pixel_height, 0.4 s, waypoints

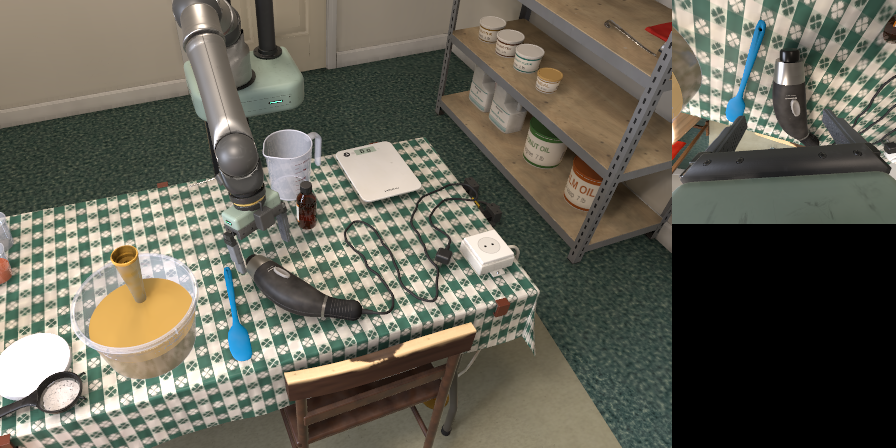R -135 836 765, 15 98 -15, 68 0 73, 110. Base. Camera 965, 1 70 71, 100 -1 0

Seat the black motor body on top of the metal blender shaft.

R274276051517502517500
